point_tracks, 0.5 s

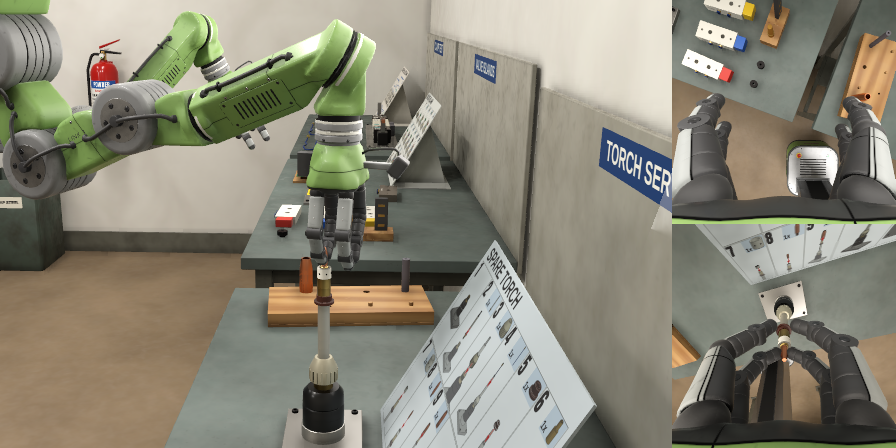R 2 41 1024, -1 97 26, -26 25 -93, 14, tips 18 -15 147, 18 15 147, -18 10 145, -18 -10 145. L -191 -201 1756, 43 82 37, 30 25 -92, 126, tips 18 74 147, 18 -74 147, -18 -74 147, -18 74 147. Base. Camera 1363, 1 -97 -26
0: (337.3, 163.7, 0.993)
1: (339.7, 250.4, 1.040)
2: (333.1, 257.7, 1.008)
3: (0.018, -0.015, 0.147)
4: (0.018, 0.015, 0.147)
5: (-0.018, 0.010, 0.145)
6: (-0.018, -0.010, 0.145)
10: (224.0, 86.1, 1.711)
11: (256.7, 138.6, 1.689)
12: (243.4, 128.9, 1.823)
13: (0.018, 0.074, 0.147)
14: (0.018, -0.074, 0.147)
15: (-0.018, -0.074, 0.147)
16: (-0.018, 0.074, 0.147)
base: (0.000, 0.000, 0.000)

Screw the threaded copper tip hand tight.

0: (333.4, 164.2, 0.984)
1: (342.1, 252.8, 1.026)
2: (322.7, 257.8, 1.005)
3: (0.018, -0.014, 0.147)
5: (-0.018, -0.006, 0.137)
6: (-0.018, 0.006, 0.137)
10: (223.9, 86.1, 1.711)
11: (256.6, 138.6, 1.689)
12: (243.3, 128.9, 1.823)
